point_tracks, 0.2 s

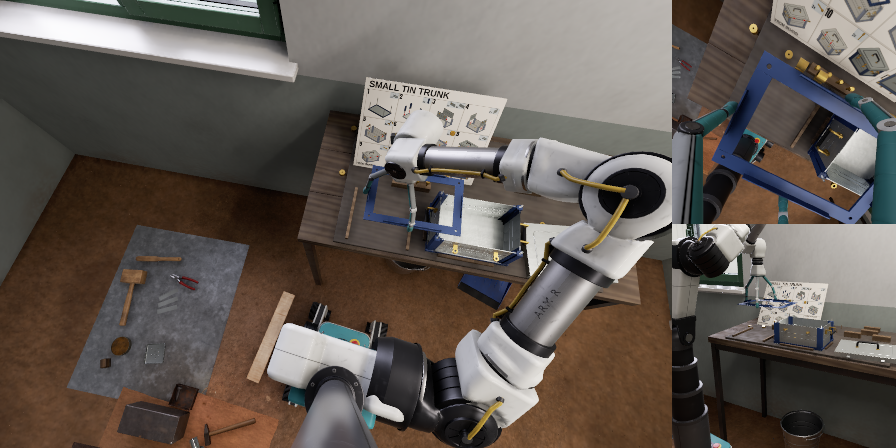R 169 -80 948, 0 35 94, 98 19 -7, 175, tips 0 -84 201, 92 51 193, -93 52 192. Base. Camera 1050, 0 -36 -93
0: (402.1, 174.7, 0.836)
1: (360.6, 189.1, 0.955)
2: (428.0, 201.5, 0.942)
3: (0.000, -0.084, 0.201)
4: (0.092, 0.051, 0.193)
5: (-0.093, 0.052, 0.192)
base: (0.000, 0.000, 0.000)

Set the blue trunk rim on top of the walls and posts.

0: (426.9, 180.1, 0.837)
1: (383.6, 194.1, 0.957)
2: (449.2, 206.0, 0.943)
3: (0.000, -0.083, 0.202)
4: (0.044, 0.043, 0.202)
5: (-0.046, 0.044, 0.202)
